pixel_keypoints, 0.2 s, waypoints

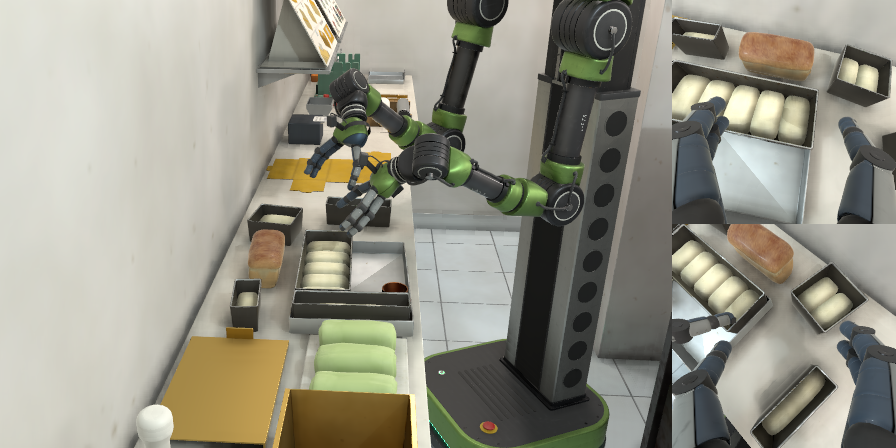R -11 -111 1670, -42 91 -5, -70 -28 65, 119, tips 0 -69 146, 12 68 147, -12 68 147. L 21 -20 1534, -74 64 21, -10 -40 91, 124, tips 0 71 145, 12 -70 146, -12 -70 146. Base. Camera 726, 1 -91 -41

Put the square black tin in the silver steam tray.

R519353528511429531481406538t500500500i500500500m500500500 L528424524488456527486492533t500499500i500500500m500500500 B500500500
